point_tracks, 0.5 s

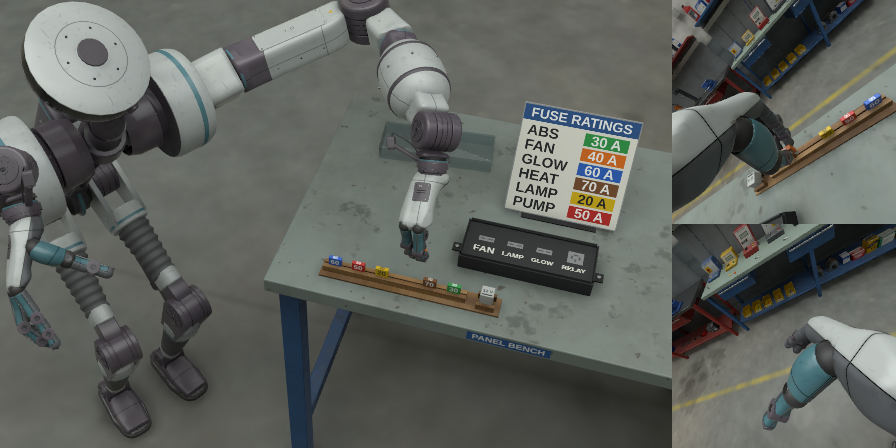R -433 136 1495, 77 60 23, -55 80 -25, 119, tips 21 -14 152, 30 130 154, 6 130 155. L 175 52 1881, 13 75 64, 31 -65 69, 3, tips 21 -43 153, 34 -67 155, 9 -67 154. Base. Camera 1494, -1 -70 -72
0: (15.6, 261.5, 1.468)
1: (101.9, 270.5, 1.512)
2: (50.0, 338.4, 1.478)
3: (0.021, -0.014, 0.152)
4: (0.030, 0.130, 0.154)
5: (0.006, 0.130, 0.155)
10: (414.1, 204.0, 1.804)
11: (419.7, 244.0, 1.889)
12: (417.0, 251.4, 1.873)
13: (0.021, -0.043, 0.153)
14: (0.034, -0.067, 0.155)
15: (0.009, -0.067, 0.154)
base: (0.000, 0.000, 0.000)

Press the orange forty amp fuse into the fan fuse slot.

0: (16.0, 261.3, 1.468)
1: (102.3, 270.4, 1.512)
2: (50.3, 338.3, 1.478)
10: (459.6, 183.9, 1.838)
11: (462.8, 224.5, 1.923)
12: (460.8, 230.6, 1.909)
13: (0.024, -0.063, 0.145)
14: (0.032, -0.057, 0.150)
15: (0.008, -0.057, 0.149)
